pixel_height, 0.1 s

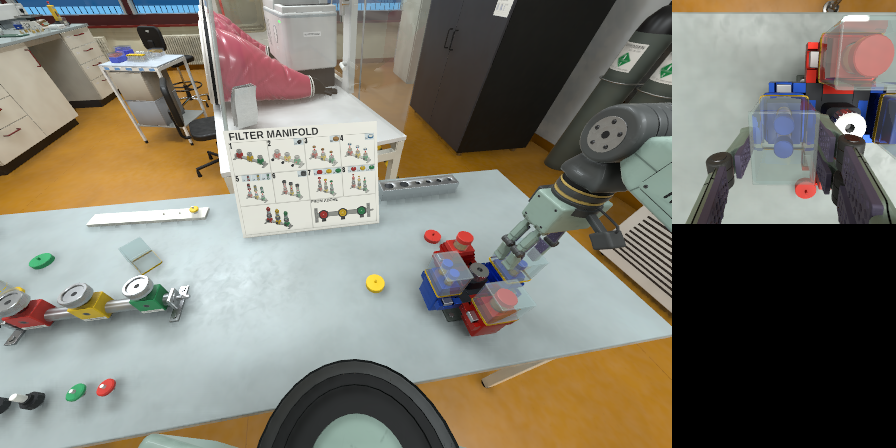R 366 379 284, 0 100 0, -99 0 -15, 52. Base. Head 11 46. Camera 548, 0 72 70, 100 0 0

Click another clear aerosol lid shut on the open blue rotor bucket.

R519256159500500500491 B500500500
